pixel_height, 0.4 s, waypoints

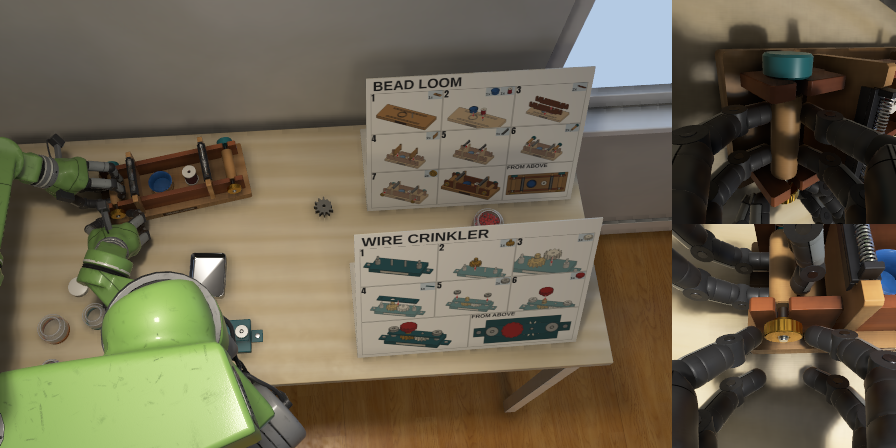R -431 1434 571, -16 75 64, 97 0 24, 30, tips 19 -23 146, 18 23 146, -18 23 147, -18 -23 146. L -451 1423 642, 56 82 14, 79 -58 19, 15, tips 18 17 145, 18 -15 145, -18 -15 145, -18 16 145. Base. Camera 1469, 0 93 37, 100 0 0

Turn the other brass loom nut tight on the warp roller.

R120224035500501497490t500505500i500496500m500494499r500504500 L112191042500500500485t500480491i500527487m500526488r500469484 B500499500
